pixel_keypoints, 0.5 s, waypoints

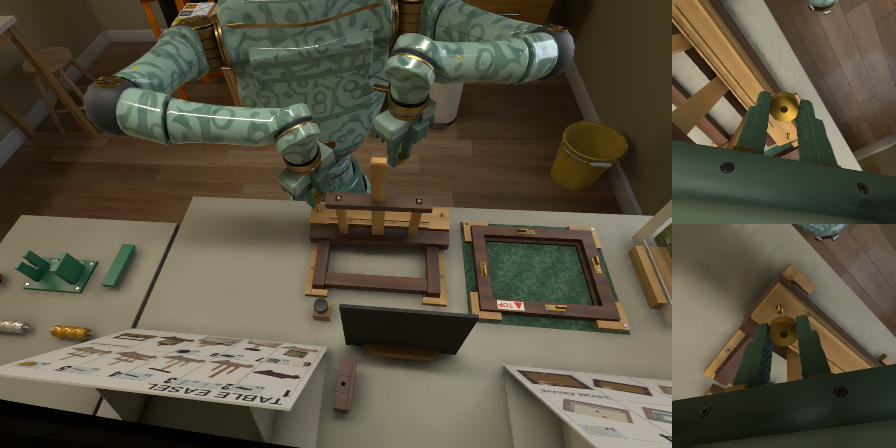R -43 -59 794, 13 47 87, 66 -70 27, 23. L 129 -138 748, 4 53 85, 79 -54 30, 25. Base. Camera 1584, -8 -58 -81

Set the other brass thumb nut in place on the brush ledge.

R469414514477468516483459508 L569328500566395495558402505 B500500500
